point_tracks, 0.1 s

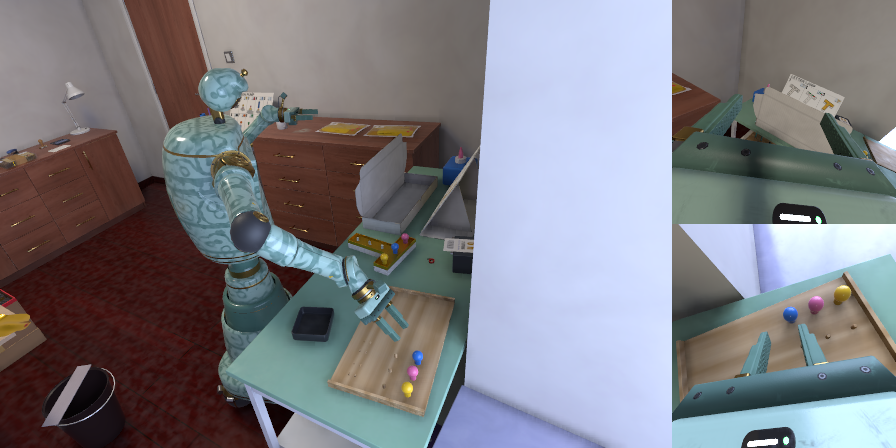R 167 281 1036, 67 75 -1, -56 49 -67, 40. L -106 -498 1783, 99 3 -15, -15 47 -87, 110. Base. Camera 882, -13 -85 -52
0: (367.8, 295.2, 1.037)
1: (403.2, 321.8, 1.056)
2: (392.9, 336.9, 1.016)
10: (286.1, 113.8, 1.801)
11: (308.7, 116.8, 1.726)
12: (314.5, 110.4, 1.840)
base: (0.000, 0.000, 0.000)

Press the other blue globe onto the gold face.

0: (373.0, 302.8, 1.030)
1: (408.2, 330.5, 1.045)
2: (397.2, 345.8, 1.007)
10: (286.2, 113.9, 1.802)
11: (308.8, 116.8, 1.726)
12: (314.6, 110.4, 1.840)
